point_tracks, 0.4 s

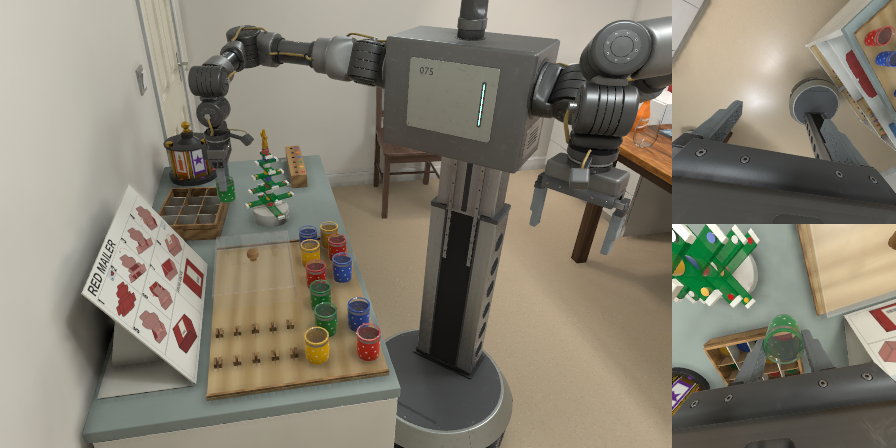R -316 -119 1399, 2 85 52, 6 52 -85, 49. L 389 13 820, 1 85 52, -69 -37 62, 110. Base. Camera 801, -1 -85 -52
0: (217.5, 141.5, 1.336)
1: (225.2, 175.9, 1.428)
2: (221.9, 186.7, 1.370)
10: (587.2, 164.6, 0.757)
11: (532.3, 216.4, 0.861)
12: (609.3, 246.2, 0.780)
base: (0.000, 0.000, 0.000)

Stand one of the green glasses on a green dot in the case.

0: (198.4, 137.3, 1.398)
1: (206.5, 170.9, 1.488)
2: (203.0, 180.2, 1.434)
10: (587.2, 164.7, 0.757)
11: (532.3, 216.4, 0.861)
12: (609.3, 246.3, 0.780)
